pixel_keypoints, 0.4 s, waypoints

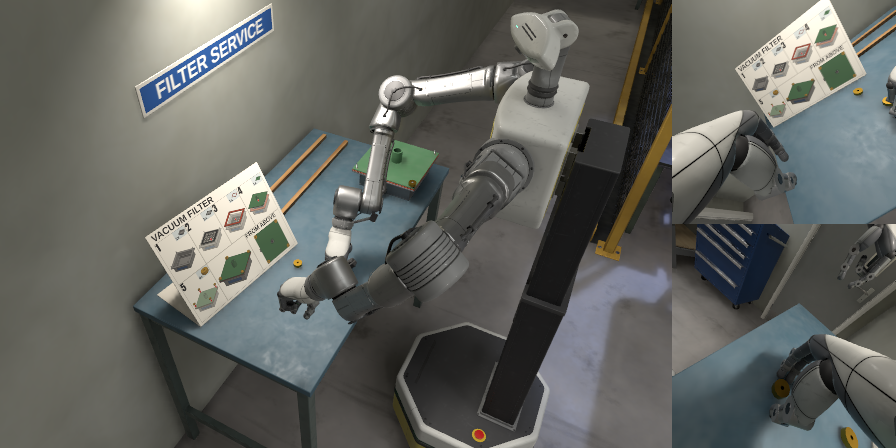R 16 151 1657, 0 74 68, -30 64 -70, 40, tips 14 23 134, 26 78 136, 7 79 135, -11 43 71. L -89 218 1351, 0 73 68, 88 32 -35, 9, tips 16 -33 134, 16 -69 135, 7 -47 80, -11 -44 71. Base. Camera 1250, 0 -74 -68

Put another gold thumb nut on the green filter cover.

R504530500506564497502580503t501508500i500491500m500492500r500500500 L461581500468631501460626499t500500500i500499500m500500500r500499500 B500500500
